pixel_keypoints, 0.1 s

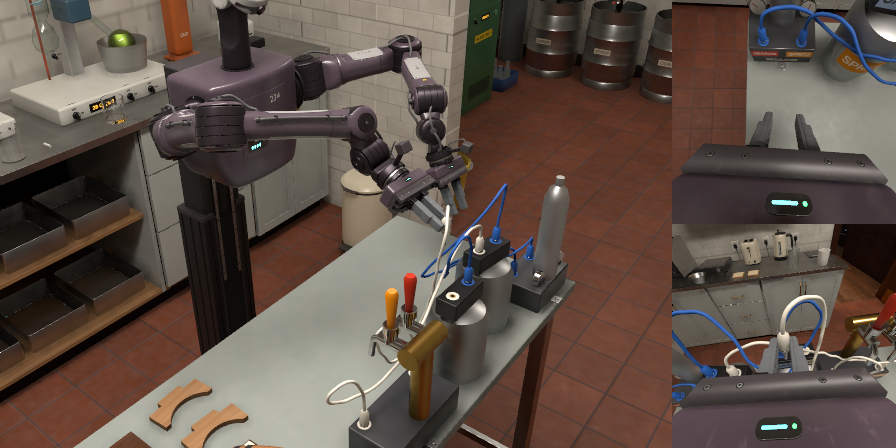R 210 -3 1358, 67 67 -32, -69 40 -61, 15. L 311 -43 1739, 36 92 17, -69 39 -61, 32. Base. Camera 1041, -2 -85 -52

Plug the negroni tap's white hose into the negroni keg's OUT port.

R562439496608494493601500500 L604408500614479500626468500 B500500500
